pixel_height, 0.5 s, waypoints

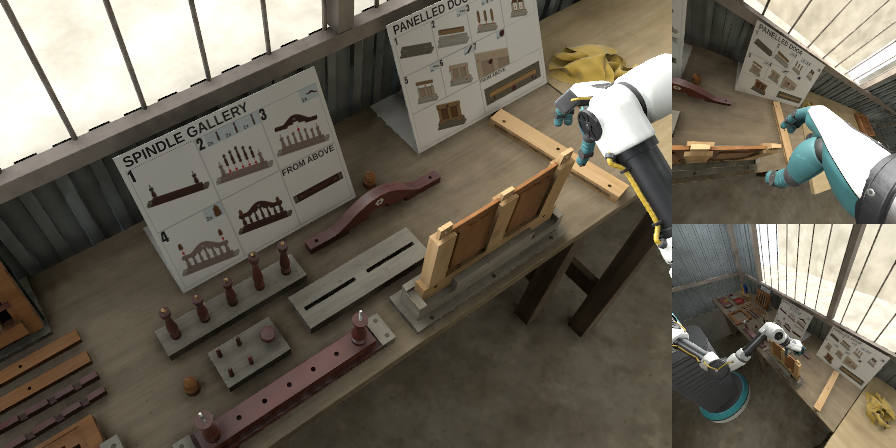R 385 724 680, 4 100 -1, -10 1 99, 73, tips 15 3 125, 24 91 126, 7 91 125, -10 40 66, -21 39 60. Base. Camera 1051, 0 82 58, 100 0 0

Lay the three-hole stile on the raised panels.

R572137327t500500500i500500500m500500500r500500500l500500500 B483421558
